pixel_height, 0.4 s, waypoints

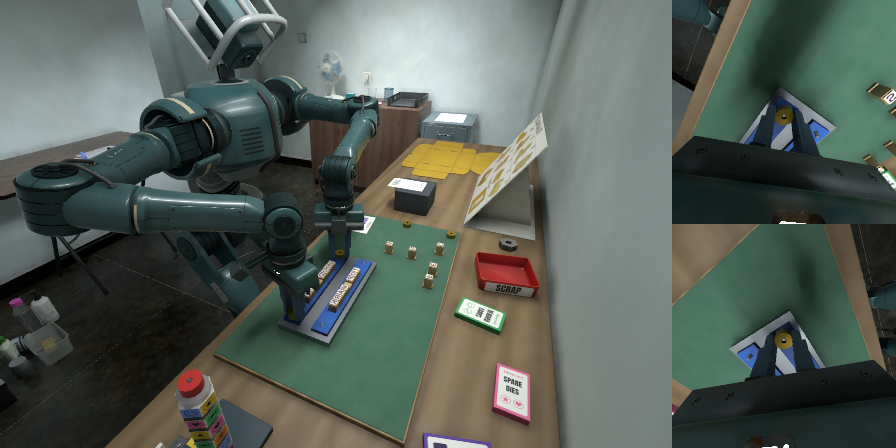R -92 456 452, 0 100 0, -70 0 71, 22. L -1 455 642, 0 100 0, 100 0 -4, 24. Base. Camera 511, -1 51 86, 100 2 0

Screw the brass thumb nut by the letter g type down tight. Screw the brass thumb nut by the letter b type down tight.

R293308057500483500515 L339250058500483500510 B500500500
